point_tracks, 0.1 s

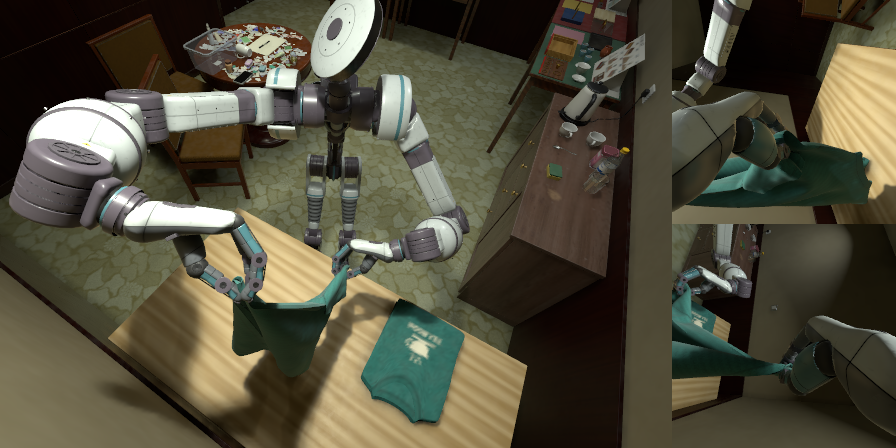R -142 98 459, 40 89 20, 88 -43 19, 0, tips 19 53 150, 27 70 154, 6 67 153. L 22 155 930, -59 78 23, 78 62 -11, 0, tips 21 -55 150, 32 -70 154, 6 -69 153. Base. Camera 2012, 5 -56 -83
0: (200.0, 216.0, 0.435)
1: (233.0, 292.1, 0.457)
2: (245.7, 285.7, 0.461)
3: (0.019, 0.053, 0.150)
4: (0.027, 0.070, 0.154)
5: (0.006, 0.067, 0.153)
10: (366.8, 244.1, 0.902)
11: (345.0, 276.7, 0.929)
12: (339.8, 272.5, 0.931)
13: (0.021, -0.055, 0.150)
14: (0.032, -0.070, 0.154)
15: (0.006, -0.069, 0.153)
base: (0.000, 0.000, 0.000)

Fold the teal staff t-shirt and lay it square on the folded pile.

0: (205.1, 224.6, 0.433)
1: (230.8, 303.8, 0.451)
2: (244.1, 298.6, 0.454)
3: (0.026, 0.082, 0.136)
4: (0.029, 0.045, 0.143)
5: (0.007, 0.058, 0.148)
10: (370.7, 236.0, 0.884)
11: (350.1, 269.8, 0.915)
12: (344.6, 265.7, 0.917)
13: (0.026, -0.085, 0.135)
14: (0.029, -0.046, 0.143)
15: (0.007, -0.059, 0.149)
